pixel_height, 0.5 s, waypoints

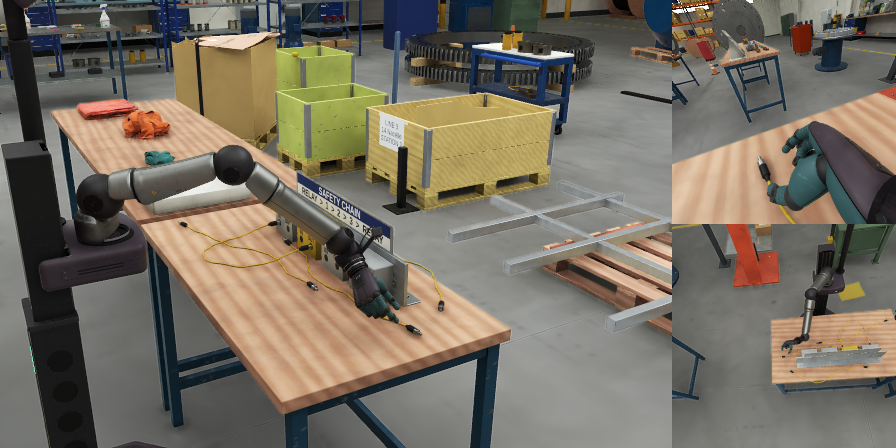R 147 862 1582, 69 72 -7, -13 2 -99, 32, tips 15 15 124, 15 79 125, 6 44 74, -10 40 66, -21 39 60. Base. Camera 915, 0 37 93, 100 0 0

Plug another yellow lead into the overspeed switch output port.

R409326013501495500500t500499500i500500500m500500499r500500500l500500500
